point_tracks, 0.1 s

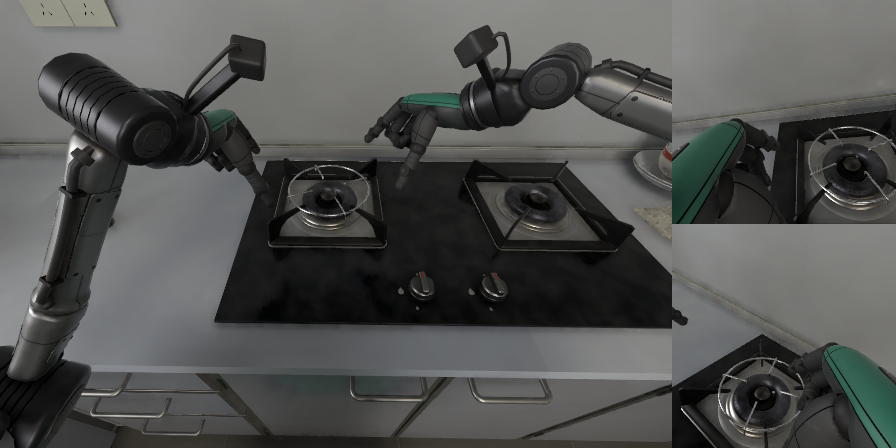R 77 -105 449, -51 65 56, -34 -75 57, 72, tips 15 -12 123, 15 105 124, 6 44 74, -10 40 66, -21 39 60. L -111 -79 420, 36 45 82, 33 76 -56, 72, tips 15 13 123, 15 -104 124, 6 -44 74, -10 -40 66, -21 -39 59. Base. Head 0 35. Camera 432, 0 -70 -71
0: (438.3, 86.8, 0.382)
1: (397.1, 175.7, 0.423)
2: (371.9, 139.6, 0.475)
3: (0.015, -0.012, 0.123)
4: (0.015, 0.105, 0.124)
5: (0.006, 0.044, 0.074)
6: (-0.010, 0.040, 0.066)
7: (-0.021, 0.039, 0.060)
10: (198.9, 105.7, 0.322)
11: (265.9, 191.1, 0.394)
12: (254.5, 150.6, 0.446)
13: (0.015, 0.013, 0.123)
14: (0.015, -0.104, 0.124)
15: (0.006, -0.044, 0.074)
16: (-0.010, -0.040, 0.066)
17: (-0.021, -0.039, 0.059)
base: (0.000, 0.000, 0.000)
head: (0.000, 0.604)

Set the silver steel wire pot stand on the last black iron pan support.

done
